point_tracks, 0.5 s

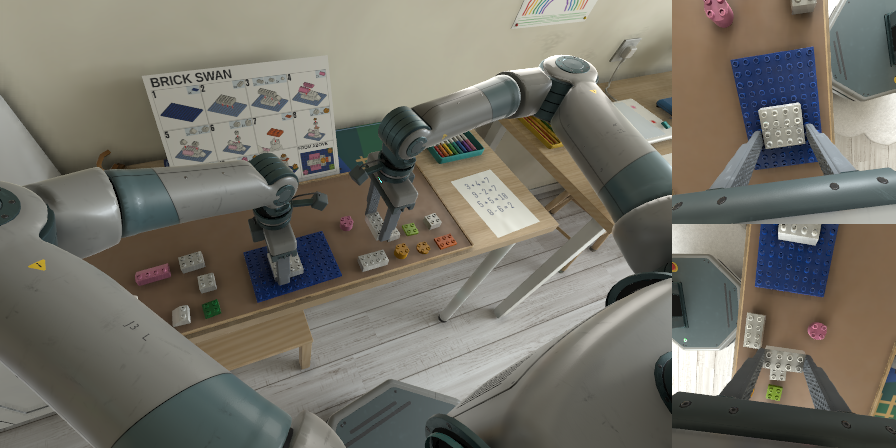R 96 -1 812, -8 60 80, -37 -76 53, 62. L -126 85 770, -8 60 80, 37 76 -53, 72. Camera 713, 8 -60 -80
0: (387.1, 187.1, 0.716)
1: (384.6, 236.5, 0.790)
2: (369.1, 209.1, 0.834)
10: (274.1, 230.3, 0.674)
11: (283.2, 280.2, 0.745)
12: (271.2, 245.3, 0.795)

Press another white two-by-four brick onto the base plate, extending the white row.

0: (364.0, 194.7, 0.703)
1: (362.7, 242.2, 0.780)
2: (349.9, 217.7, 0.818)
10: (252.5, 227.1, 0.646)
11: (263.9, 279.5, 0.717)
12: (253.1, 243.2, 0.766)
